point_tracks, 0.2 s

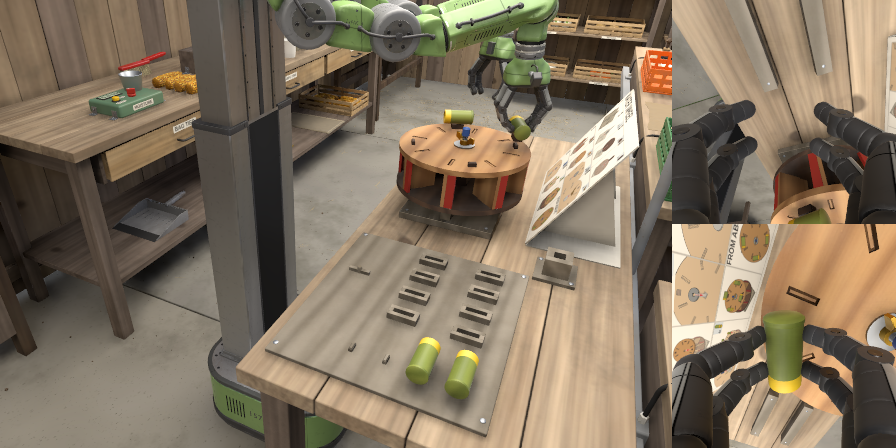R 417 -227 1143, 6 86 51, -100 2 8, 27, tips 18 -21 146, 18 22 146, -18 22 146, -18 -21 146. L 429 -371 1419, -11 90 43, 70 37 -61, 50, tips 18 33 147, 18 -33 147, -18 -33 146, -18 33 147. Base. Camera 1414, 1 -86 -52
0: (526.1, 69.4, 1.082)
1: (529.5, 122.6, 1.141)
2: (508.3, 123.3, 1.145)
3: (0.018, -0.021, 0.146)
4: (0.018, 0.022, 0.146)
5: (-0.018, 0.022, 0.146)
6: (-0.018, -0.021, 0.146)
10: (497.6, 46.6, 1.367)
11: (498.3, 93.9, 1.397)
12: (476.5, 88.6, 1.440)
13: (0.018, 0.033, 0.147)
14: (0.018, -0.033, 0.147)
15: (-0.018, -0.033, 0.146)
16: (-0.018, 0.033, 0.147)
base: (0.000, 0.000, 0.000)

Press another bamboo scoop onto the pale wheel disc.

0: (526.3, 69.8, 1.082)
1: (526.2, 123.1, 1.142)
2: (512.0, 123.6, 1.145)
3: (0.018, -0.020, 0.145)
4: (0.018, 0.023, 0.146)
6: (-0.018, -0.020, 0.145)
10: (497.6, 46.6, 1.367)
11: (498.4, 93.9, 1.397)
12: (476.4, 88.6, 1.440)
15: (-0.018, -0.032, 0.146)
